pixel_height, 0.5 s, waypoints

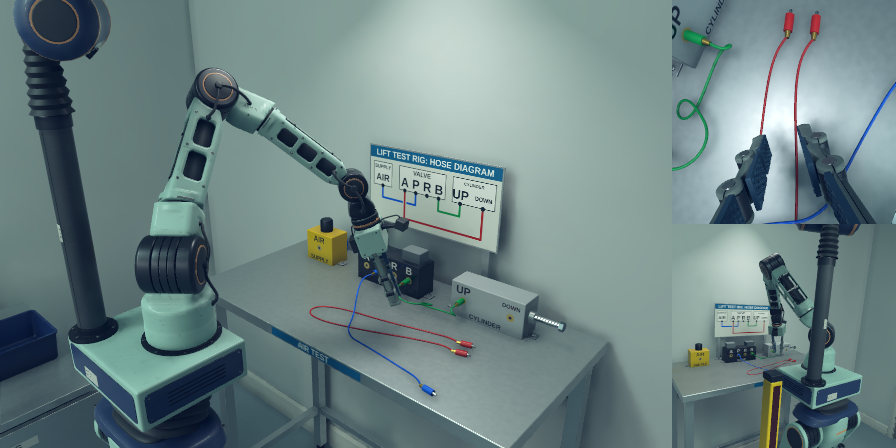R 125 625 1201, 34 94 -4, -12 0 -99, 30. Base. Camera 738, -1 35 94, 100 2 0

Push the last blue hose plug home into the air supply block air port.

R413326105499564500500 B500500500
